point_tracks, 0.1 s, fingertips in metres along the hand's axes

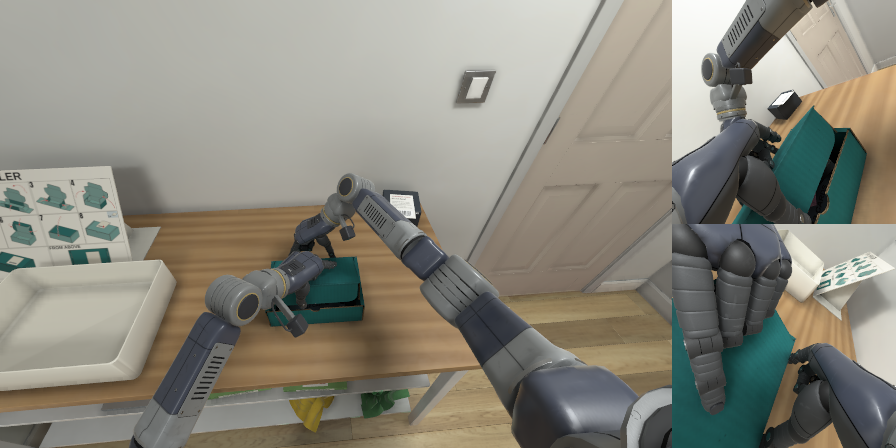R -67 92 753, 0 74 67, -100 4 -5, 72, tips 17 -11 122, 18 108 123, 6 43 74, -10 40 66, -22 40 59. L -39 139 645, 22 47 85, -59 76 -27, 71, tips 14 12 122, 15 -104 124, 6 -43 75, -10 -40 66, -21 -39 60. Base. Camera 653, 0 -72 -69
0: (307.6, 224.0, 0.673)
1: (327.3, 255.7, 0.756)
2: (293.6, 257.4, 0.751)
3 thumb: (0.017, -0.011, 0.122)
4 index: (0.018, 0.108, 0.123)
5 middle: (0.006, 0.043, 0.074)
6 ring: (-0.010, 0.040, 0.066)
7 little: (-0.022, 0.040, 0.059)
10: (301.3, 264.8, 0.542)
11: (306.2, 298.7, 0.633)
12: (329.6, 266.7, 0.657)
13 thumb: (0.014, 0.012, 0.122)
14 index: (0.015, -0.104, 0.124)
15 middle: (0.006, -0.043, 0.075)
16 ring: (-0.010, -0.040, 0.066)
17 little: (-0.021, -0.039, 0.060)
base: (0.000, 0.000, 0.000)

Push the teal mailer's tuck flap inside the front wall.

0: (307.2, 224.5, 0.672)
1: (327.0, 256.1, 0.755)
2: (293.4, 257.9, 0.750)
3 thumb: (0.025, -0.009, 0.123)
4 index: (0.023, 0.110, 0.122)
6 ring: (-0.010, 0.041, 0.066)
7 little: (-0.021, 0.039, 0.058)
10: (304.4, 260.6, 0.553)
11: (306.5, 296.8, 0.637)
12: (330.4, 269.4, 0.664)
13 thumb: (0.002, 0.006, 0.122)
14 index: (0.015, -0.106, 0.124)
15 middle: (0.006, -0.045, 0.079)
17 little: (-0.022, -0.039, 0.060)
